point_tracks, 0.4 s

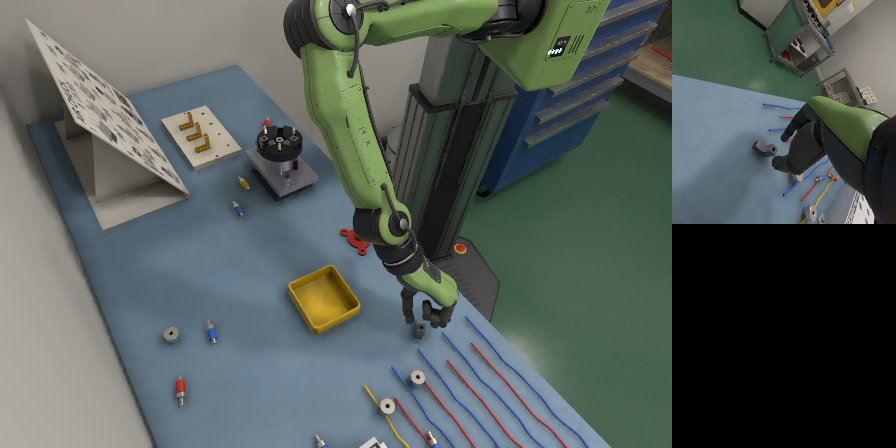R 153 166 792, -10 82 56, 98 17 -6, 16, tips 15 25 124, 15 68 126, 6 44 74, -10 40 66. Base. Camera 758, 6 -65 -76
0: (438.4, 265.5, 0.724)
1: (412.3, 316.3, 0.793)
2: (432.7, 320.0, 0.791)
3: (0.015, 0.025, 0.124)
4: (0.015, 0.068, 0.126)
5: (0.006, 0.044, 0.074)
6: (-0.010, 0.040, 0.066)
base: (0.000, 0.000, 0.000)

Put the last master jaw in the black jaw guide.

0: (435.3, 275.5, 0.742)
1: (410.6, 324.3, 0.811)
2: (430.6, 327.8, 0.808)
5: (0.006, 0.043, 0.074)
6: (-0.010, 0.041, 0.065)
